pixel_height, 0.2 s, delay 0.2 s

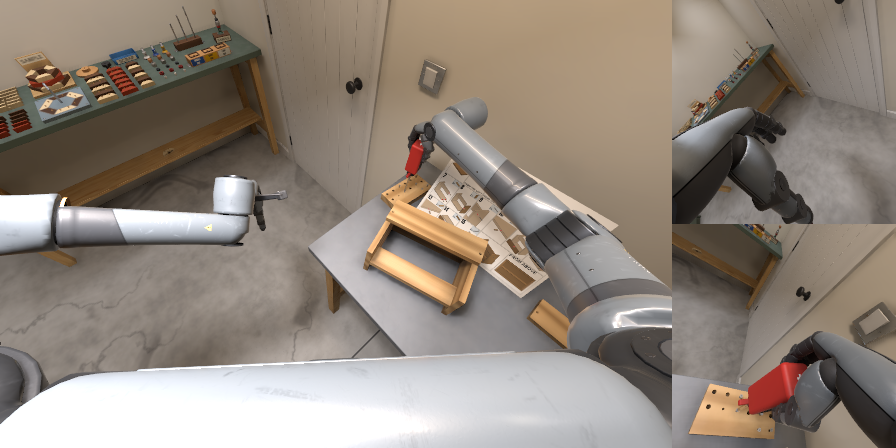R 259 561 618, 2 100 -1, -27 1 96, 36, tips 10 19 123, 26 72 124, 6 73 124, -14 43 57. L -218 581 415, -1 100 0, 34 0 -94, 96, tips 17 11 122, 29 -104 124, 6 -104 125, -18 -104 121. Base. Head -2 58. Camera 782, 0 85 53, 100 0 0

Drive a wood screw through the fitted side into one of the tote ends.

R419146247500500500485t509542485i498477493m500477490r500500500 L257208201t500500500i500500500m500500500r500500500 B500500500
